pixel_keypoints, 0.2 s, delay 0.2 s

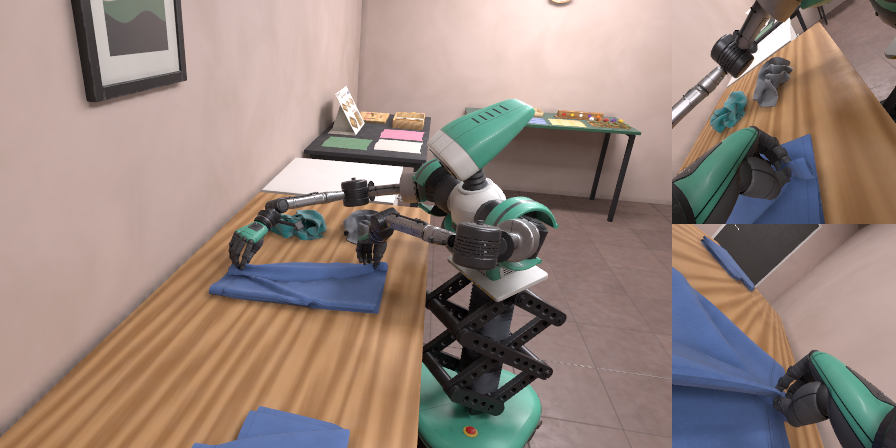R -281 122 1486, -39 92 5, -28 -7 -96, 0, tips 16 38 124, 22 54 126, 2 49 126, -12 47 122, -28 49 109. L 121 126 1525, -4 92 38, 19 38 -90, 0, tips 15 -47 121, 21 -62 124, 4 -59 125, -12 -58 122, -28 -60 109. Base. Camera 1540, 3 -92 -39

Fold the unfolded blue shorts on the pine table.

R421504500413559522398559477t499463500i499533500m502540500r499543500l500543499 L541506500542570479534549521t500546503i500469501m499472501r500466500l500469500 B500500500
